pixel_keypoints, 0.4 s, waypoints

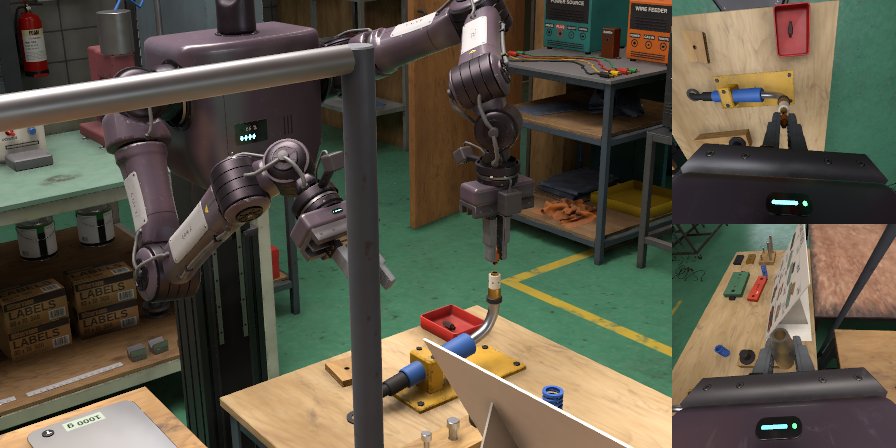R 53 76 1202, 56 74 -37, -74 25 -62, 25. L 258 46 1481, 4 94 33, 90 -17 39, 10. Base. Camera 756, -4 -94 -34

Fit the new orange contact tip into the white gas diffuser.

R488485500544582494534589506 L658440501662544500652547502 B500500500
